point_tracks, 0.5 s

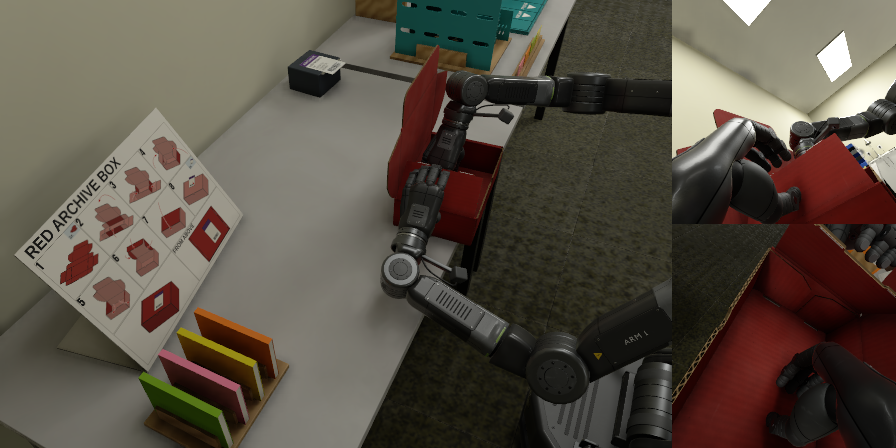R 260 -94 1308, 11 63 77, -54 69 -48, 30, tips 15 24 125, 21 69 125, 4 69 125, -12 70 122, -27 72 110. L 210 -72 1130, 37 -40 84, -9 88 46, 32, tips 15 -25 123, 21 -72 125, 4 -72 125, -12 -73 122, -28 -75 110. Base. Camera 1647, -3 -72 -69
0: (448.8, 144.9, 1.216)
1: (451.4, 175.8, 1.320)
2: (441.7, 189.9, 1.296)
3: (0.015, 0.024, 0.125)
4: (0.021, 0.069, 0.125)
5: (0.004, 0.069, 0.125)
6: (-0.012, 0.070, 0.122)
7: (-0.027, 0.072, 0.110)
10: (425.1, 209.8, 1.030)
11: (436.9, 198.8, 1.142)
12: (441.3, 175.1, 1.118)
13: (0.015, -0.025, 0.123)
14: (0.021, -0.072, 0.125)
15: (0.004, -0.072, 0.125)
16: (-0.012, -0.073, 0.122)
17: (-0.028, -0.075, 0.110)
base: (0.000, 0.000, 0.000)

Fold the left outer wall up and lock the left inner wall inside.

0: (448.1, 147.9, 1.221)
1: (451.7, 177.0, 1.327)
2: (440.9, 193.0, 1.301)
4: (0.021, 0.082, 0.127)
5: (0.004, 0.070, 0.125)
10: (425.4, 204.6, 1.028)
11: (435.4, 202.9, 1.145)
12: (440.5, 178.0, 1.127)
13: (0.015, -0.023, 0.124)
14: (0.021, -0.073, 0.125)
15: (0.003, -0.072, 0.125)
16: (-0.012, -0.069, 0.122)
17: (-0.028, -0.071, 0.110)
